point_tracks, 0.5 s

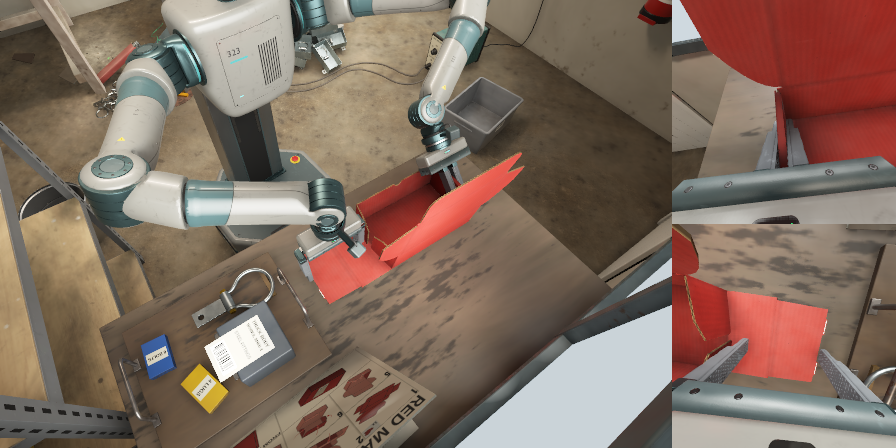R -6 87 865, 5 48 87, -84 49 -22, 126. L 328 -45 938, 42 89 20, -84 46 -28, 9. Base. Camera 811, 0 -51 -86
0: (329.2, 236.9, 0.760)
1: (357.9, 244.1, 0.880)
2: (306.3, 275.3, 0.849)
10: (444.9, 163.3, 0.914)
11: (457.0, 208.3, 0.934)
12: (465.4, 203.3, 0.942)
base: (0.000, 0.000, 0.000)

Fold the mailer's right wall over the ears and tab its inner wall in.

0: (335.7, 239.9, 0.763)
1: (363.2, 246.4, 0.884)
2: (312.3, 278.0, 0.852)
10: (443.9, 167.5, 0.930)
11: (457.4, 211.0, 0.950)
12: (463.1, 207.6, 0.955)
